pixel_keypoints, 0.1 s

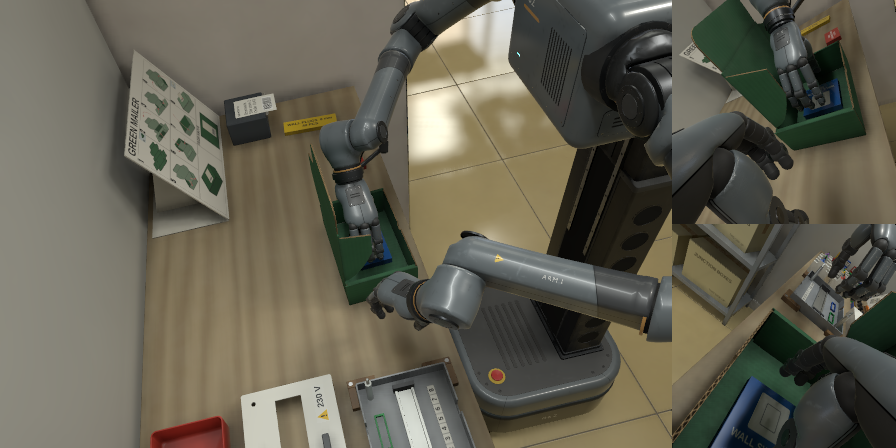R 70 26 1174, 12 64 76, 21 73 -65, 96, tips 17 -12 122, 28 100 125, 6 103 125, -18 103 121. L 124 157 956, 11 61 78, 67 54 -51, 42, tips 17 -18 123, 26 -76 125, 6 -76 125, -15 -76 121. Base. Camera 1776, -12 -64 -76

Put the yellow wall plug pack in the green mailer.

R528431484529464482536516489t500512501i500497499m500494500r500495500 L568575500582648498555613501t500500500i500500500m500501500r500500500 B500500500
